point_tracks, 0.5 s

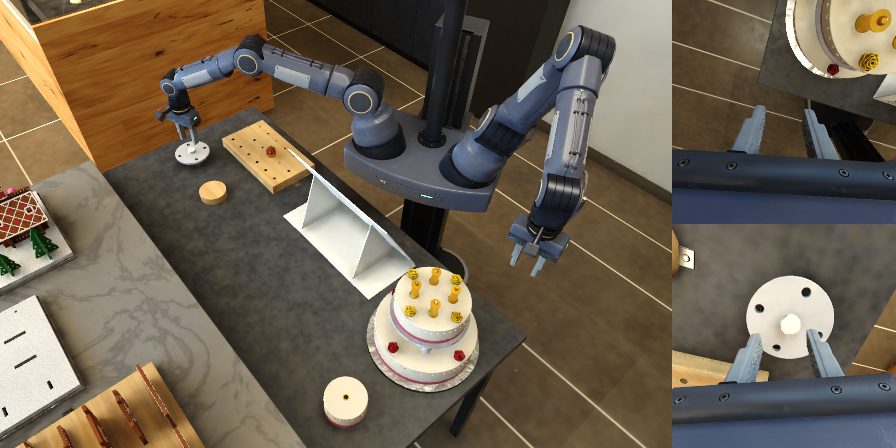R -514 -301 1779, 0 67 75, -87 -37 33, 46. L 424 92 1137, -1 66 75, -79 -46 40, 39. Base. Camera 1235, 0 -66 -75
0: (180.4, 108.7, 1.690)
1: (195.6, 140.2, 1.768)
2: (181.0, 134.3, 1.790)
10: (541.0, 228.9, 1.047)
11: (512.2, 257.5, 1.149)
12: (536.8, 270.5, 1.125)
base: (0.000, 0.000, 0.000)

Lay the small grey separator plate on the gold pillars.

0: (180.4, 111.3, 1.704)
1: (195.1, 142.6, 1.783)
2: (180.7, 136.5, 1.805)
10: (541.0, 229.0, 1.047)
11: (512.3, 257.6, 1.149)
12: (536.9, 270.5, 1.125)
